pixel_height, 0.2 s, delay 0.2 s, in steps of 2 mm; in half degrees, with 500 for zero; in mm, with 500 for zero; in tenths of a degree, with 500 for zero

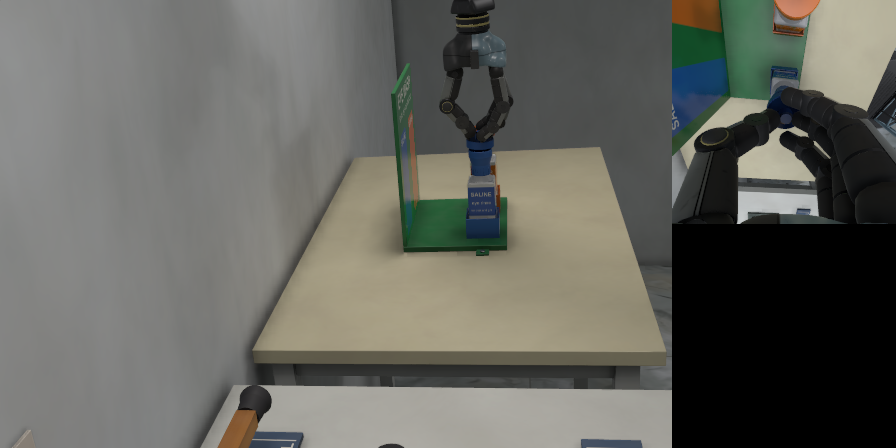R 221 440 1568, 1 100 0, 99 -1 -14, 13, tips 0 -17 175, 30 5 176, 0 19 178, -30 6 176. Base. Camera 1465, -4 36 93, 99 10 0

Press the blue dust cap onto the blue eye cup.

R478135503500500500488t500505498i500500500m500491497r500500500 B500500500
